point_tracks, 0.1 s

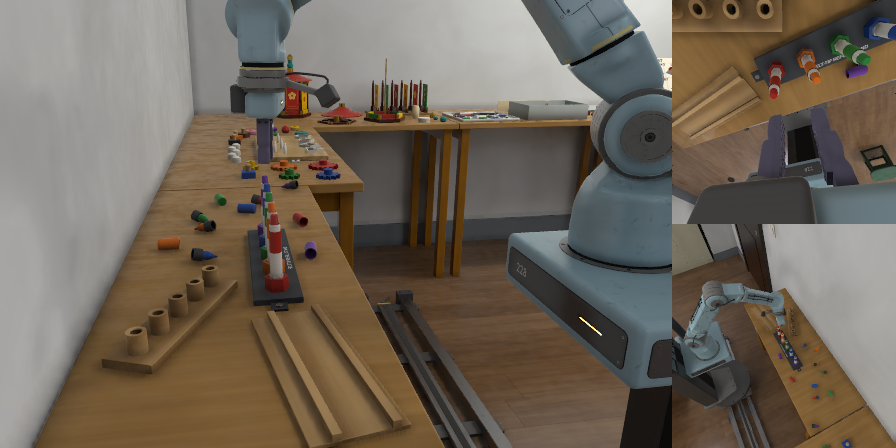R -101 -98 815, -2 95 30, 1 -30 95, 23. Base. Camera 361, 0 -95 -30
0: (261.9, 65.0, 0.779)
1: (261.4, 156.2, 0.794)
2: (265.4, 150.3, 0.836)
base: (0.000, 0.000, 0.000)

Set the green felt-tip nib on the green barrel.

0: (244.8, 58.5, 0.813)
1: (257.5, 145.9, 0.829)
2: (251.2, 140.1, 0.875)
